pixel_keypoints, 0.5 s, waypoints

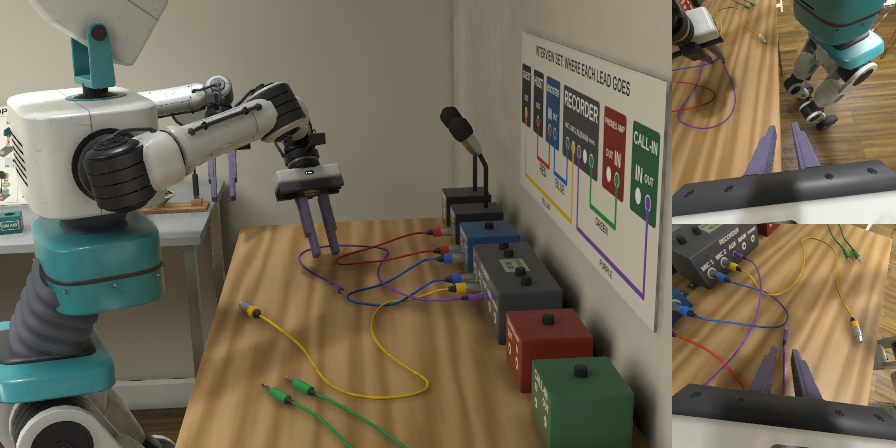R -20 48 1787, 24 92 -31, -94 14 -33, 26. L -246 -65 2043, 8 92 -38, -100 6 -7, 29. Base. Camera 598, -4 -96 -27

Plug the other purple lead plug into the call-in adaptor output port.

R486497478512582478489587477 L385382500 B500500500
